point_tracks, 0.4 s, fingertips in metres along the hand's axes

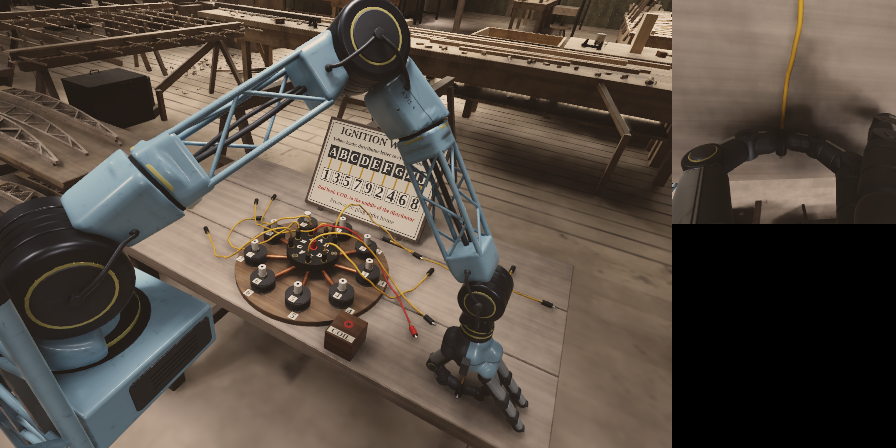R 271 359 851, 1 86 52, 86 26 -43, 6, tips 0 -18 156, 30 117 163, 0 11 159, -30 119 162. Base. Camera 1621, 6 -82 -56
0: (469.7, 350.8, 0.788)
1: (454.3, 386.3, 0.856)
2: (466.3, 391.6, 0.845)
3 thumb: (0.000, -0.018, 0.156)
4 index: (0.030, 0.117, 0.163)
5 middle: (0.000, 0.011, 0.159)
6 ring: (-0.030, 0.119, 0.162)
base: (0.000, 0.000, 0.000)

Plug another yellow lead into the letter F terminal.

0: (471.4, 347.2, 0.783)
1: (457.4, 384.0, 0.849)
2: (466.8, 388.0, 0.840)
3 thumb: (0.000, -0.003, 0.148)
4 index: (0.030, 0.109, 0.170)
5 middle: (0.000, -0.013, 0.143)
6 ring: (-0.030, 0.106, 0.170)
